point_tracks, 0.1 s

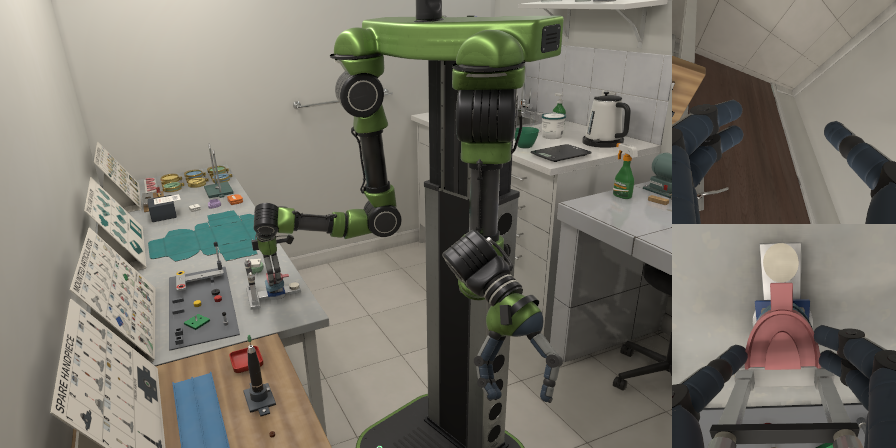R -204 164 1745, 9 91 40, 32 36 -88, 56, tips 0 -39 145, 12 32 147, -12 36 147. L 291 265 869, -1 97 -24, 79 -14 -60, 67, tips 0 42 145, 12 -42 147, -12 -41 147. Base. Camera 1705, -8 -91 -40
0: (265.6, 240.6, 1.696)
1: (268.6, 269.2, 1.778)
2: (273.6, 279.6, 1.711)
3: (0.000, -0.039, 0.145)
4: (0.012, 0.032, 0.147)
5: (-0.012, 0.036, 0.147)
10: (512.8, 313.5, 0.898)
11: (545.7, 390.8, 0.843)
12: (491.8, 388.6, 0.895)
13: (0.000, 0.042, 0.145)
14: (0.012, -0.042, 0.147)
15: (-0.012, -0.041, 0.147)
base: (0.000, 0.000, 0.000)

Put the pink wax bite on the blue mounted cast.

0: (265.8, 240.6, 1.696)
1: (269.1, 270.2, 1.771)
2: (273.2, 278.6, 1.717)
3: (0.000, -0.037, 0.145)
4: (0.012, 0.031, 0.147)
5: (-0.012, 0.035, 0.146)
10: (512.8, 313.3, 0.898)
11: (545.9, 390.7, 0.843)
12: (491.8, 388.4, 0.895)
15: (-0.012, -0.042, 0.147)
